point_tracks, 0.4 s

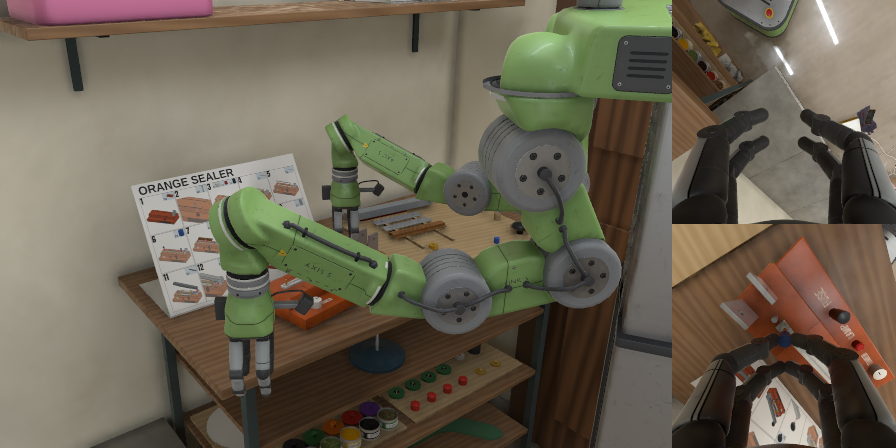R 21 36 1505, 1 92 38, 9 38 -92, 9, tips 18 -11 146, 18 14 146, -18 6 146, -18 -5 146. L -121 229 946, 1 93 38, 2 38 -92, 35, tips 18 25 147, 18 -25 147, -18 -25 147, -18 25 147. Base. Camera 716, -1 -92 -38
0: (343.9, 190.4, 1.460)
1: (343.4, 235.5, 1.519)
2: (344.6, 240.4, 1.492)
3: (0.018, -0.011, 0.146)
4: (0.018, 0.014, 0.146)
5: (-0.018, 0.006, 0.146)
6: (-0.018, -0.005, 0.146)
10: (248.9, 305.9, 0.900)
11: (252.0, 387.6, 0.920)
12: (255.4, 365.5, 0.971)
13: (0.018, 0.025, 0.147)
14: (0.018, -0.025, 0.147)
15: (-0.018, -0.025, 0.147)
16: (-0.018, 0.025, 0.147)
base: (0.000, 0.000, 0.000)

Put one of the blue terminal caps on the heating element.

0: (344.2, 193.3, 1.462)
1: (343.9, 239.1, 1.517)
2: (344.7, 242.5, 1.498)
3: (0.018, -0.002, 0.143)
4: (0.018, 0.000, 0.141)
5: (-0.018, -0.005, 0.140)
6: (-0.018, 0.006, 0.140)
10: (248.9, 305.9, 0.900)
11: (252.0, 387.7, 0.920)
12: (255.4, 365.4, 0.971)
13: (0.018, 0.026, 0.147)
14: (0.018, -0.026, 0.147)
15: (-0.018, -0.026, 0.147)
16: (-0.018, 0.026, 0.147)
